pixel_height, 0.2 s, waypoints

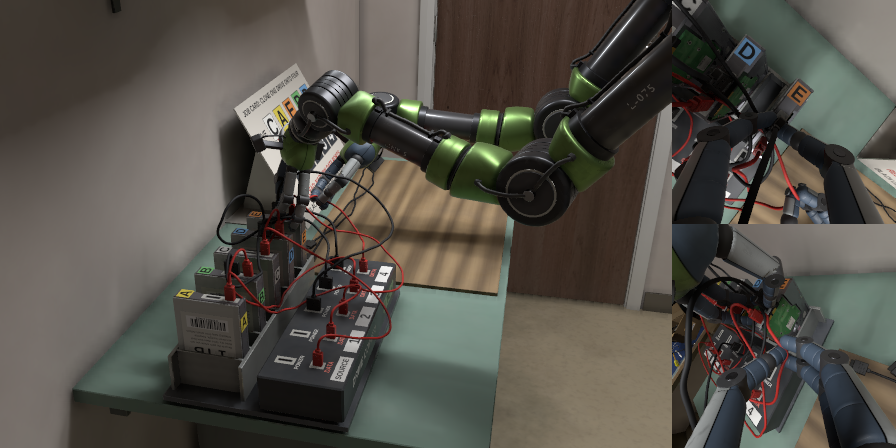R -32 520 1218, -61 57 -54, -33 44 84, 0, tips 0 -4 146, 12 4 147, -12 3 147. L -105 518 1170, -30 95 -2, -30 -8 95, 16, tips 0 0 140, 12 -16 144, -12 -51 147. Base. Camera 690, -1 43 90, 100 2 0

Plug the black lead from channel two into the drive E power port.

R321197169500500500500t500513494i500488495m500489495 L280210167501493499485t500497499i500511496m500500500 B500500500
